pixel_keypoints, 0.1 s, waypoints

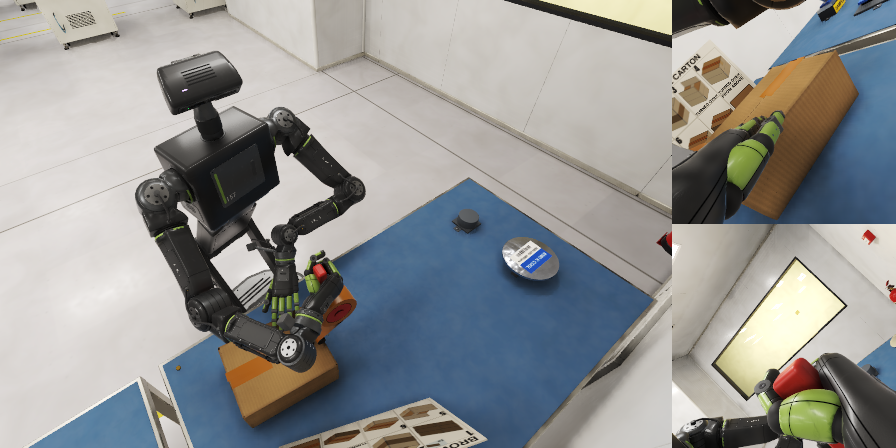R -48 78 837, -31 -74 60, 92 -39 0, 0, tips 51 67 95, 19 34 75, 5 32 75, -8 29 74, -19 28 73. L -164 251 1093, 3 79 61, 0 -61 79, 29, tips 55 -104 74, 26 -143 98, 5 -154 102, -18 -145 98, -40 -123 85. Base. Camera 1851, -3 -66 -75

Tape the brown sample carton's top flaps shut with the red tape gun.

R495612499475549500483544500t498509493i500500498m500500497r500499497l501500497 L443582503449612500447626512t501500501i501499499m497513512r501500498l500500500 B500500500
